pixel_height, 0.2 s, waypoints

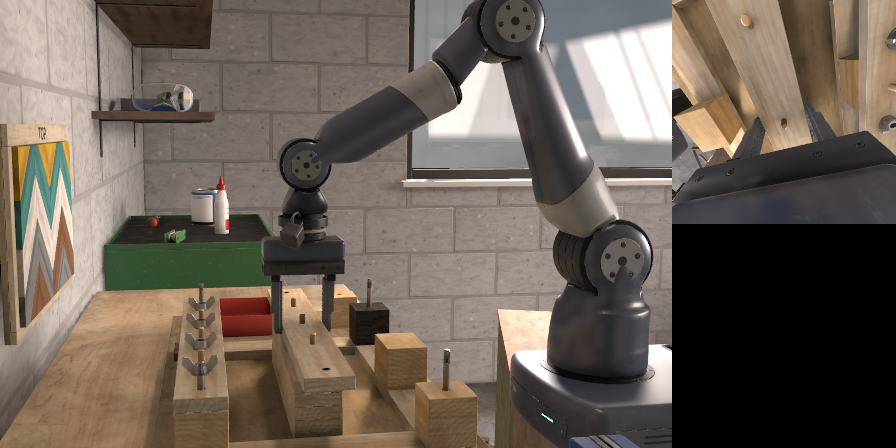R -46 273 1046, -1 100 0, -99 0 -17, 57. Base. Camera 403, 0 13 99, 100 -1 0

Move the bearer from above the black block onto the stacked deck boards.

R302329120500501500487 B500500500
